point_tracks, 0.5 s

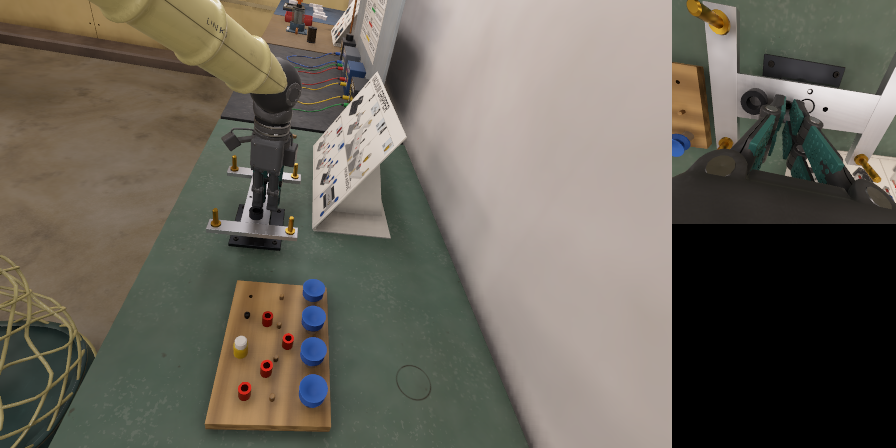R -143 -52 724, -19 76 62, 9 -61 78, 9. Camera 1390, 17 -76 -62
0: (269.7, 145.2, 0.650)
1: (263.7, 201.7, 0.713)
2: (267.2, 193.8, 0.736)

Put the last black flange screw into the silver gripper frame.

0: (270.0, 141.0, 0.644)
1: (263.3, 200.4, 0.702)
2: (268.6, 188.5, 0.736)
